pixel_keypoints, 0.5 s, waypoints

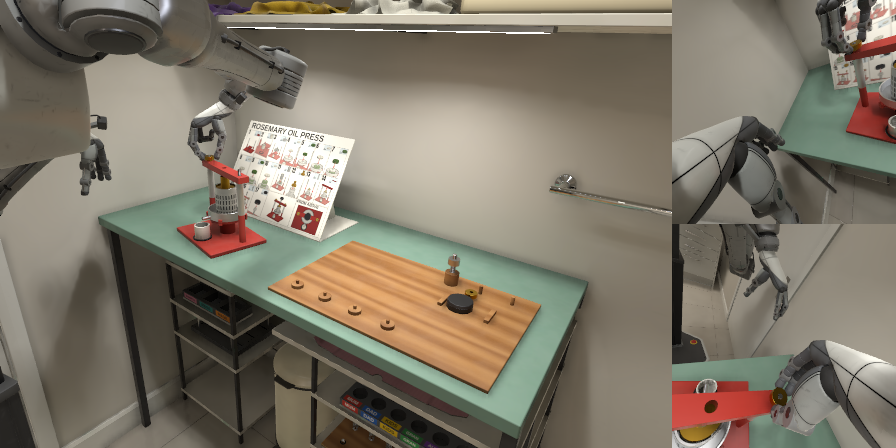R -353 -193 1230, -3 92 38, -100 1 -10, 21, tips 16 32 134, 25 69 135, 7 68 134, -11 44 70. L -582 -101 1074, -3 92 38, 17 38 -91, 104, tips 9 10 133, 25 -112 135, 6 -113 135, -11 -113 131. Base. Camera 1370, 3 -92 -38

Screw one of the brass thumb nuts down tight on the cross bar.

R371330499375397490372394507t501521494i499487496m499493498r500500494 L253363499253448499269426499 B500500500
